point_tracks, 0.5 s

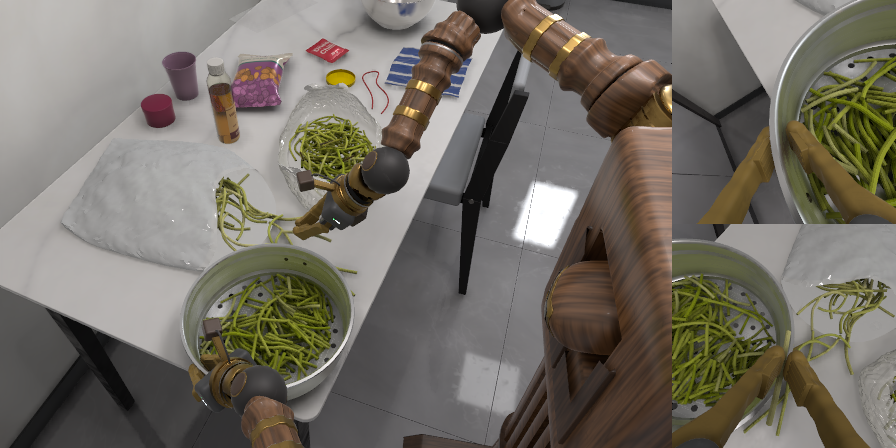R -57 7 968, -64 42 65, 18 -73 66, 2. L -214 233 885, -55 6 83, 68 -56 48, 7. Camera 880, 0 -67 -74
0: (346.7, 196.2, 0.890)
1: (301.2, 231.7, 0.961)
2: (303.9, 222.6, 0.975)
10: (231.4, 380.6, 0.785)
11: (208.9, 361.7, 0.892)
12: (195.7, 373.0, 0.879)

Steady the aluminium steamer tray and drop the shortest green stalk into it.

0: (318.2, 256.5, 0.883)
1: (272.7, 295.5, 0.940)
2: (272.9, 285.9, 0.953)
10: (231.7, 380.2, 0.786)
11: (208.9, 361.9, 0.892)
12: (195.9, 373.1, 0.879)
